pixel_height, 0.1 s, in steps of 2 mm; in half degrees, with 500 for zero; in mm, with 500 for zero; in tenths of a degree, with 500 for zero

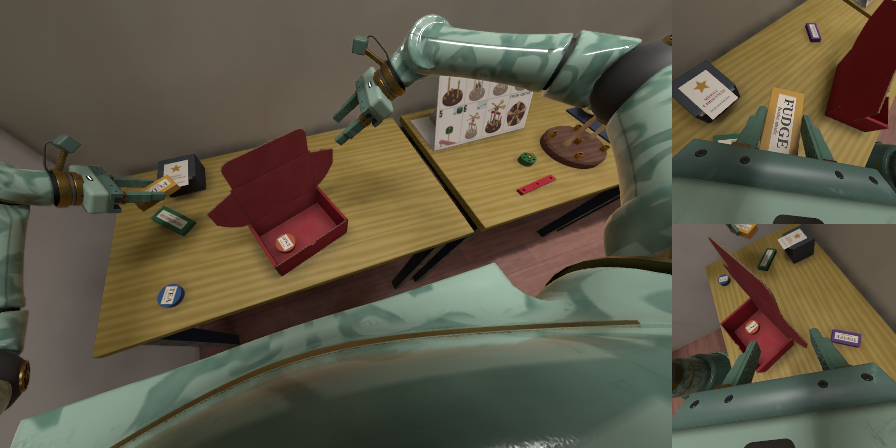R 10 342 451, -70 71 -5, -7 0 100, 70. L -440 428 337, 48 70 54, 75 0 -66, 47. Base. Camera 1417, 0 87 49, 100 0 0

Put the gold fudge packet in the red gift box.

R340126537500500500500 L152188495500500500499 B486456547
